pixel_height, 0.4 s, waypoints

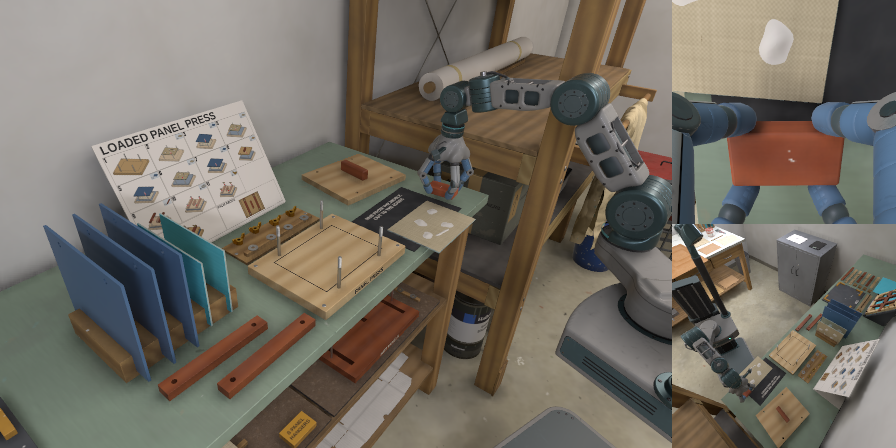R 319 617 1170, 0 100 0, -18 0 98, 62, tips 0 -40 156, 41 0 157, 0 41 157, -41 0 157. Base. Camera 666, 1 54 84, 100 -2 0

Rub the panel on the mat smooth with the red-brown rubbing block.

R436205050499508499485t500522492i465500485m500465484r535500484 B500500500
